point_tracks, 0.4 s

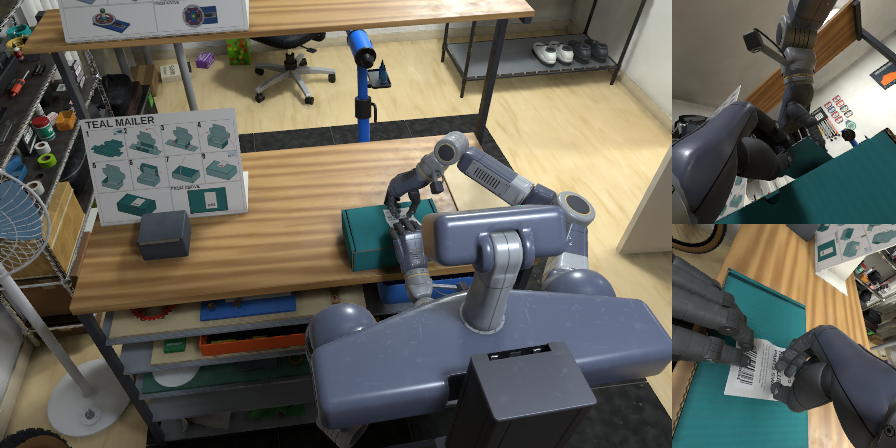R 179 -29 1389, 10 71 70, -98 -6 20, 14, tips 14 32 124, 21 61 125, 4 62 125, -13 63 121, -27 65 109. L 179 7 1326, -17 -49 86, 6 86 50, 0, tips 15 -41 124, 21 -53 125, 4 -53 126, -12 -46 120, -27 -49 109. Base. Camera 1926, -2 -71 -71
0: (402.0, 177.3, 1.305)
1: (408.7, 212.5, 1.385)
2: (395.8, 211.7, 1.392)
3: (0.014, 0.032, 0.124)
4: (0.021, 0.061, 0.125)
5: (0.004, 0.062, 0.125)
6: (-0.013, 0.063, 0.121)
7: (-0.027, 0.065, 0.109)
10: (420.4, 250.9, 1.223)
11: (405.7, 229.1, 1.331)
12: (405.7, 222.3, 1.321)
13: (0.015, -0.041, 0.124)
14: (0.021, -0.053, 0.125)
15: (0.004, -0.053, 0.126)
16: (-0.012, -0.046, 0.120)
17: (-0.027, -0.049, 0.109)
base: (0.000, 0.000, 0.000)

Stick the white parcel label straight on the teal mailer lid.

0: (401.8, 180.0, 1.311)
1: (410.4, 215.1, 1.390)
2: (394.9, 214.3, 1.399)
3: (0.019, 0.031, 0.125)
4: (0.021, 0.069, 0.128)
5: (0.004, 0.066, 0.128)
10: (420.9, 248.8, 1.219)
11: (406.1, 229.2, 1.330)
12: (406.2, 218.0, 1.313)
13: (0.015, -0.030, 0.124)
14: (0.021, -0.062, 0.125)
15: (0.004, -0.063, 0.126)
16: (-0.012, -0.057, 0.120)
17: (-0.027, -0.061, 0.109)
